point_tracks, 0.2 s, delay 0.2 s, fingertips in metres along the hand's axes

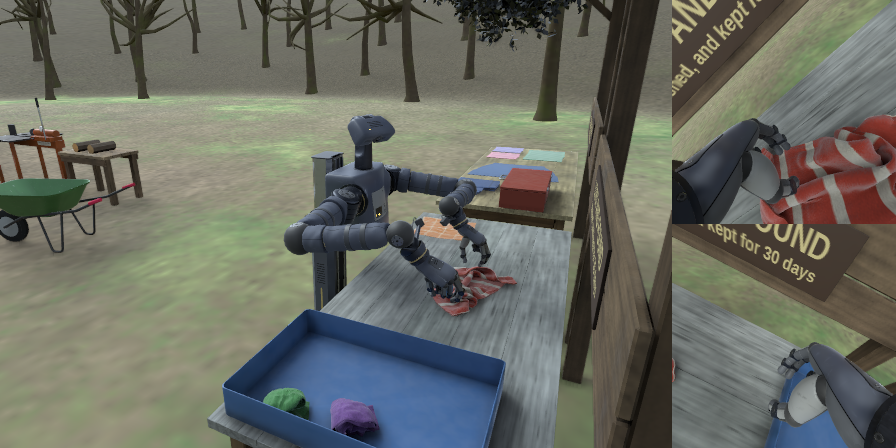R 295 194 1221, 15 83 53, 88 13 -45, 40, tips 15 19 124, 23 74 125, 7 74 125, -10 40 66, -21 40 59. L 503 137 1631, 4 94 34, -86 -14 50, 40, tips 15 -19 124, 23 -74 125, 6 -74 125, -9 -40 66, -21 -39 59. Base. Camera 1616, -2 -94 -34
0: (441.4, 259.3, 1.157)
1: (431.7, 291.5, 1.235)
2: (453.4, 295.8, 1.208)
3 thumb: (0.015, 0.019, 0.124)
4 index: (0.023, 0.074, 0.125)
5 middle: (0.007, 0.074, 0.125)
6 ring: (-0.010, 0.040, 0.066)
7 little: (-0.021, 0.040, 0.059)
10: (474.2, 229.7, 1.591)
11: (463.8, 258.7, 1.646)
12: (480.3, 261.8, 1.616)
13 thumb: (0.015, -0.019, 0.124)
14 index: (0.023, -0.074, 0.125)
15 middle: (0.006, -0.074, 0.125)
16 ring: (-0.009, -0.040, 0.066)
17 little: (-0.021, -0.039, 0.059)
base: (0.000, 0.000, 0.000)

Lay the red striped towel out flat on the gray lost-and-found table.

0: (441.4, 259.3, 1.157)
1: (431.6, 291.5, 1.235)
2: (453.5, 295.9, 1.208)
4 index: (0.023, 0.075, 0.125)
5 middle: (0.007, 0.075, 0.125)
6 ring: (-0.011, 0.040, 0.066)
10: (483.0, 217.2, 1.637)
11: (472.5, 246.1, 1.691)
12: (488.9, 248.5, 1.663)
13 thumb: (0.015, -0.020, 0.124)
14 index: (0.024, -0.073, 0.125)
17 little: (-0.021, -0.040, 0.059)
